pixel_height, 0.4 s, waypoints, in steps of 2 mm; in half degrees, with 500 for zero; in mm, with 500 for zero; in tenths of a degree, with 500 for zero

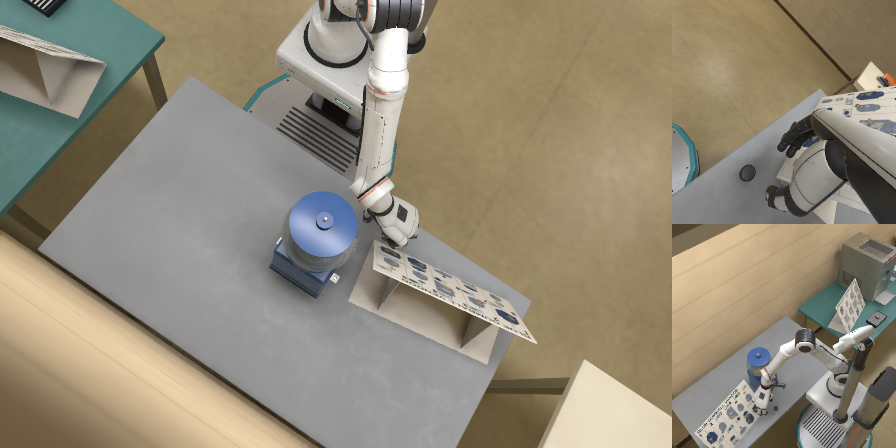R 333 1441 432, -17 98 4, 95 18 -25, 64, tips 21 24 177, 34 109 178, 9 109 178, -14 57 94, -30 55 85. Base. Camera 2263, 13 95 28, 99 -14 0

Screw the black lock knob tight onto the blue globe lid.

R379217406500500500492t500504500i500496500m500496500r500500500l500500500 B501500500
